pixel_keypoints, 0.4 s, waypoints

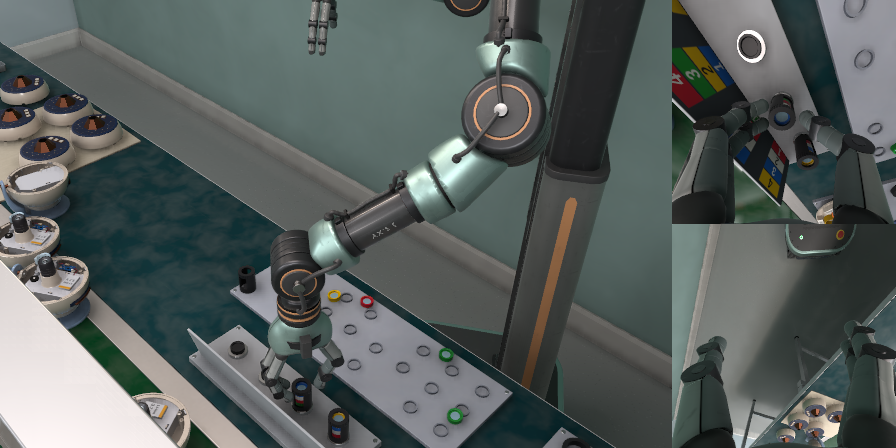R -24 -420 1582, 0 79 61, -23 59 -77, 126, tips 0 -75 146, 12 74 147, -12 74 147. L -50 239 1066, 0 79 61, 96 -16 21, 33, tips 0 26 145, 12 -25 147, -12 -25 147. Base. Camera 893, 1 -79 -61

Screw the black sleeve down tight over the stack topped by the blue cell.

R488141500496198500480236500 L462651501470718512459754489t500499500i500500500m500501500 B500500500
